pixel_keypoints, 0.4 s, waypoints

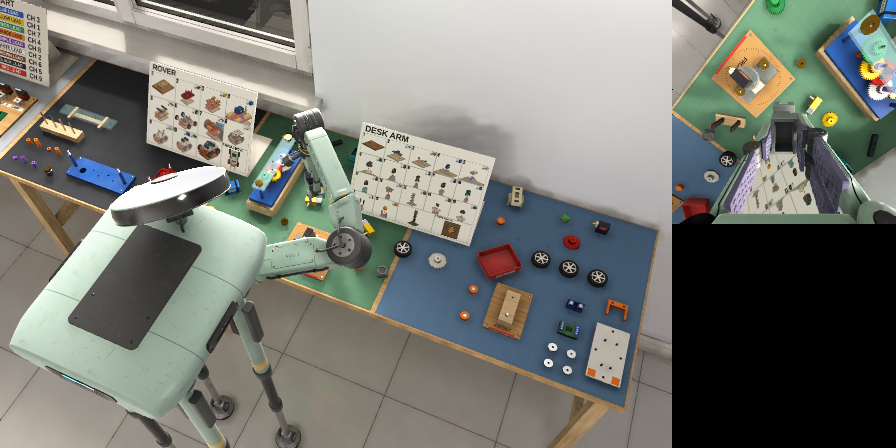R -64 -127 1853, 3 57 82, -36 -76 54, 27. Base. Camera 1669, -3 -57 -82

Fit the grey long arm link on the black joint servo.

R471415482478459486470450480 B500500500
